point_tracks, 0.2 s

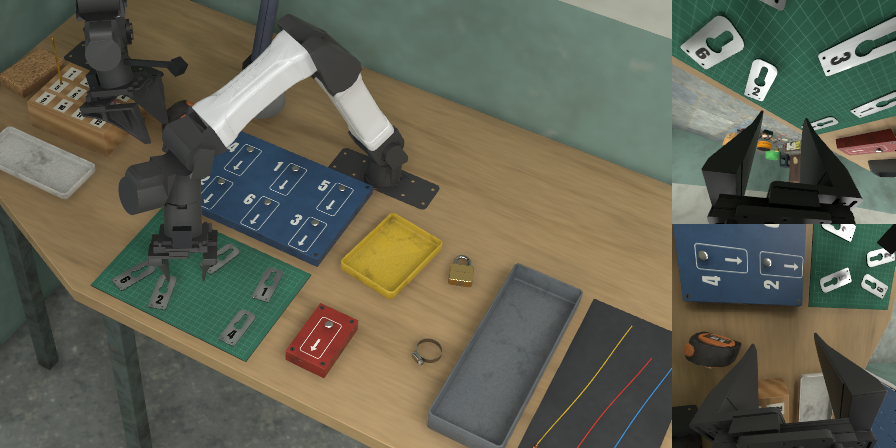R -314 -167 1940, 20 86 47, -26 51 -82, 75. L -240 79 1789, -2 93 38, 100 -1 9, 52. Camera 1440, 4 -67 -74
0: (134.3, 62.1, 1.884)
1: (164.6, 114.6, 1.979)
2: (142.8, 138.7, 1.901)
10: (183.0, 202.6, 1.744)
11: (207.6, 272.4, 1.792)
12: (162.2, 273.1, 1.786)

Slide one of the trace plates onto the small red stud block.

10: (182.8, 202.5, 1.745)
11: (207.6, 272.2, 1.793)
12: (162.2, 272.9, 1.787)
